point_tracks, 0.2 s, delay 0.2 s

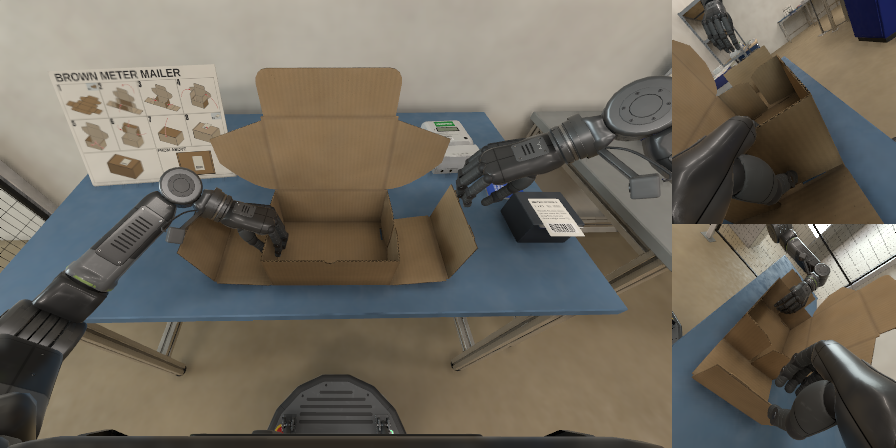R 267 -45 490, -9 46 88, -100 -5 -8, 22, tips 15 28 124, 21 65 125, 4 66 125, -12 66 121, -27 67 109. L -140 61 592, 25 69 68, -97 17 20, 0, tips 17 -40 124, 21 -54 125, 5 -53 126, -13 -47 121, -27 -50 110. Base. Head 0 50. Camera 1402, 0 -63 -78
0: (522.9, 154.5, 0.384)
1: (487.4, 199.5, 0.492)
2: (466.0, 198.2, 0.489)
3: (0.015, 0.028, 0.124)
4: (0.021, 0.065, 0.125)
5: (0.004, 0.066, 0.125)
6: (-0.012, 0.066, 0.121)
7: (-0.027, 0.067, 0.109)
10: (247.9, 211.9, 0.510)
11: (269.3, 250.3, 0.594)
12: (277.4, 249.0, 0.590)
13: (0.017, -0.040, 0.124)
14: (0.021, -0.054, 0.125)
15: (0.005, -0.053, 0.126)
16: (-0.013, -0.047, 0.121)
17: (-0.027, -0.050, 0.110)
base: (0.000, 0.000, 0.000)
head: (0.001, 0.871)

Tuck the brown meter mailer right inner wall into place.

0: (565.7, 155.5, 0.416)
1: (528.0, 206.3, 0.512)
2: (507.8, 205.1, 0.509)
5: (0.003, 0.066, 0.125)
6: (-0.012, 0.065, 0.122)
7: (-0.027, 0.067, 0.110)
10: (249.2, 213.9, 0.518)
11: (270.1, 252.7, 0.599)
12: (278.2, 251.4, 0.596)
13: (0.016, -0.051, 0.120)
14: (0.021, -0.050, 0.124)
15: (0.005, -0.048, 0.123)
16: (-0.012, -0.046, 0.121)
